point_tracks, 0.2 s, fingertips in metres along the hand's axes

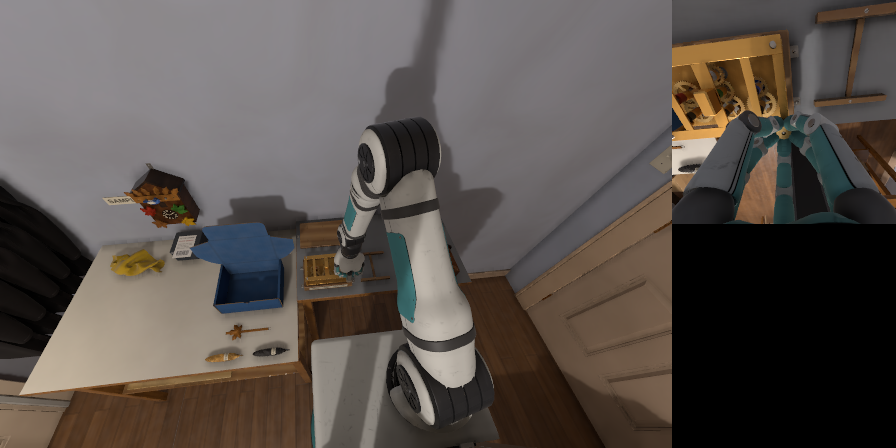R 46 185 956, 0 62 79, 59 63 -50, 13, tips 0 -14 146, 13 -5 147, 8 11 147, -9 12 146, -14 -3 147. Base. Camera 1829, 0 -62 -78
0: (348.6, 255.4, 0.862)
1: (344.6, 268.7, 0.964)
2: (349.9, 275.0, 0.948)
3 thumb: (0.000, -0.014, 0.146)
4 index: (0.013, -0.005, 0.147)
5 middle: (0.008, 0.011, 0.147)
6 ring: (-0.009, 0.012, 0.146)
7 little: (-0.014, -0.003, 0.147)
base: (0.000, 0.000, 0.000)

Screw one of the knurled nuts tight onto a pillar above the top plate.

0: (348.6, 255.4, 0.862)
1: (344.6, 269.0, 0.963)
2: (350.0, 274.7, 0.948)
3 thumb: (0.000, -0.015, 0.146)
4 index: (0.014, -0.005, 0.147)
5 middle: (0.008, 0.012, 0.147)
6 ring: (-0.010, 0.012, 0.146)
7 little: (-0.015, -0.003, 0.147)
